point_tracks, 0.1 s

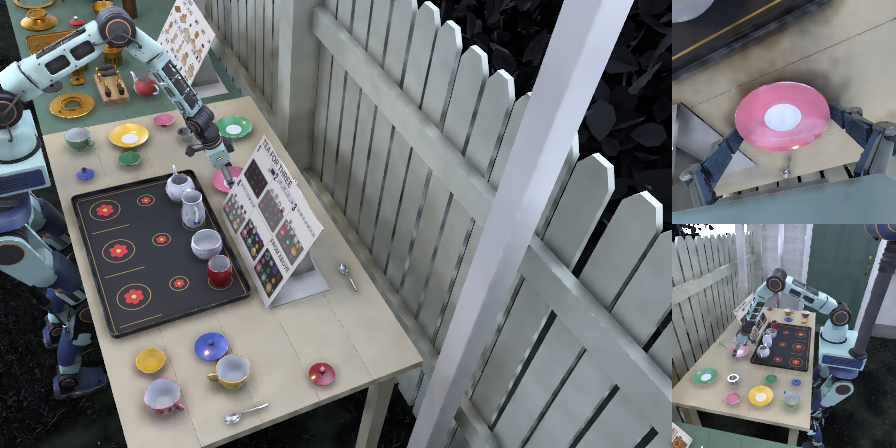R -338 -141 2138, 24 61 76, -32 -69 65, 138. Base. Camera 1443, 9 -71 -70
0: (219.0, 155.3, 2.047)
1: (237.9, 195.9, 2.086)
2: (227.6, 165.2, 2.189)
base: (0.000, 0.000, 0.000)

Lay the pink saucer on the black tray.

0: (219.1, 155.3, 2.046)
1: (237.5, 194.7, 2.090)
2: (228.0, 166.4, 2.185)
